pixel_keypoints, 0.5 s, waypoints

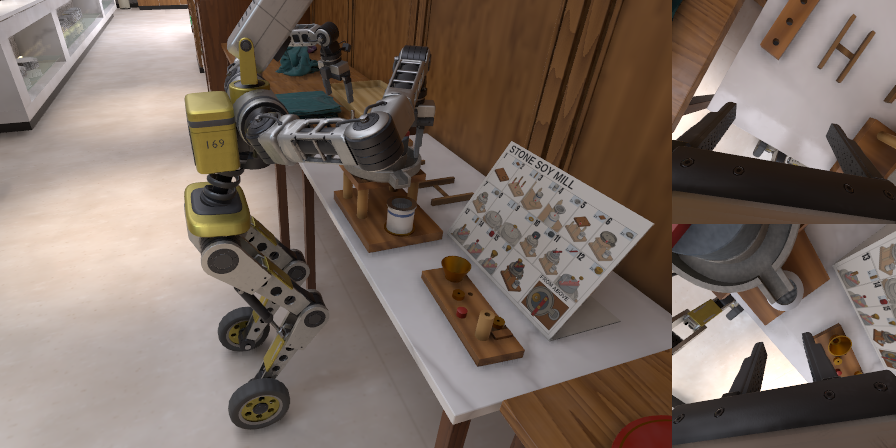R 166 -176 1057, -2 84 54, 100 6 -7, 44. L 12 -449 1526, 19 73 66, 62 43 -66, 110. Base. Camera 697, 1 -84 -54

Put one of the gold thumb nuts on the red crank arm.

R614425441592489455620501433 L496257500 B500500500
